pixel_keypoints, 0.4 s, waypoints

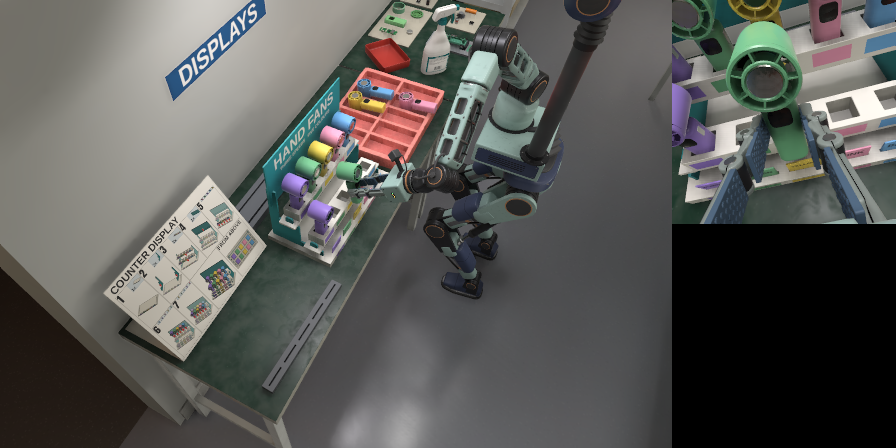R 66 -106 1446, -71 3 70, 48 -72 51, 34. Base. Camera 1266, 0 -59 -81

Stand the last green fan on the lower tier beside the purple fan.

R543469497503469487511453483 B500500500
